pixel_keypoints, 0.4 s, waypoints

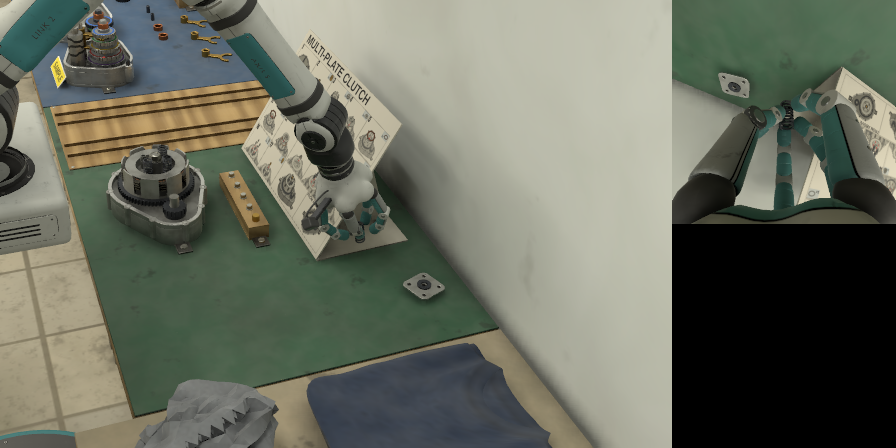R 39 4 1623, 25 63 73, -5 -75 66, 17, tips 0 -11 149, 26 -8 147, 11 16 149, -11 16 149, -25 -8 147. Base. Camera 1859, 6 -81 -58

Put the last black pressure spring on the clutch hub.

R481437484499515488498500482t500505498i500500500m498496499r502498498l500500500 B500500500
